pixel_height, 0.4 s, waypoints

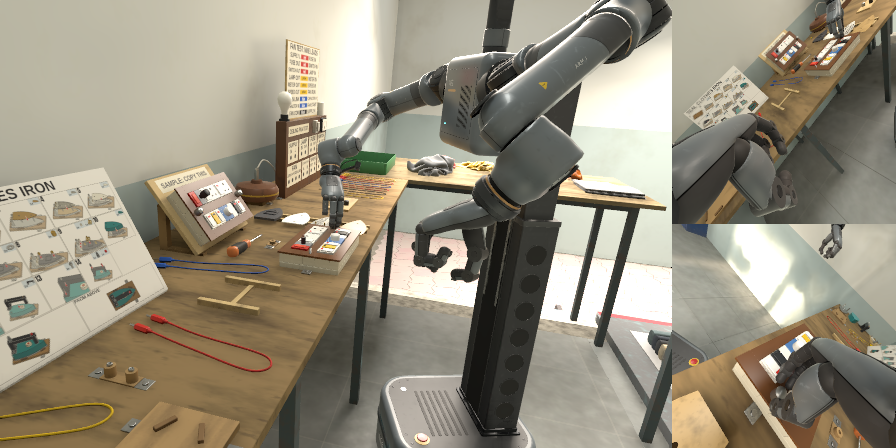R 17 392 1288, -1 100 2, 8 2 -100, 22, tips 17 28 123, 25 66 125, 6 66 124, -13 40 67. L 173 262 602, 0 100 0, 83 0 -56, 11, tips 17 -27 108, 26 -66 109, 6 -44 75, -13 -40 67. Base. Camera 463, 2 30 95, 100 -6 0

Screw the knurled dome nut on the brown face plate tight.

R334219072499404498501t500500500i500499500m500500501r500500500 L442276201500501500501t500500500i500500500m500500500r500500500 B500500500
